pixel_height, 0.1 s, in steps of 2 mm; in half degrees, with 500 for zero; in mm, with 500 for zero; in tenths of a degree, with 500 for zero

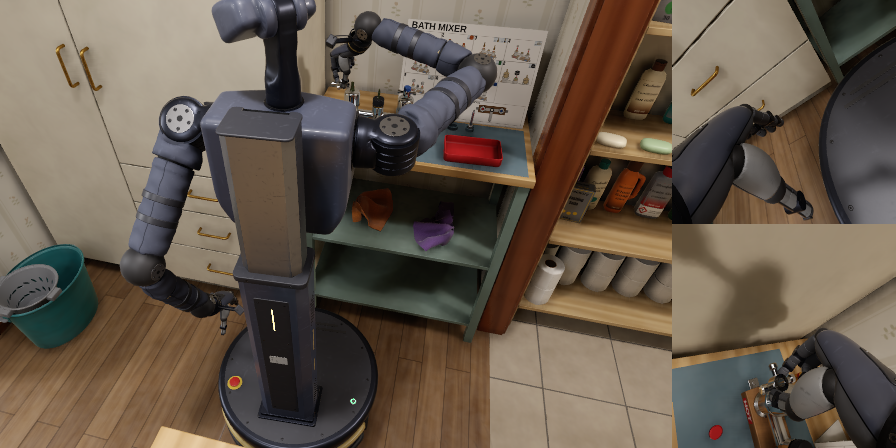R 22 642 1315, 0 100 0, -53 0 85, 9, tips 15 29 124, 15 61 125, 7 45 62, -10 42 56, -22 42 51. L -334 1264 902, 0 100 0, -16 0 -99, 96, tips 15 12 123, 21 -106 124, 4 -106 125, -13 -107 122, -28 -104 102. Base. Camera 1673, 1 68 73, 100 -1 0

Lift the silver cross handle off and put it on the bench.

R330094499500500500491t501515495i502486495m500500500r500500500l501500500 L228315204 B500500500
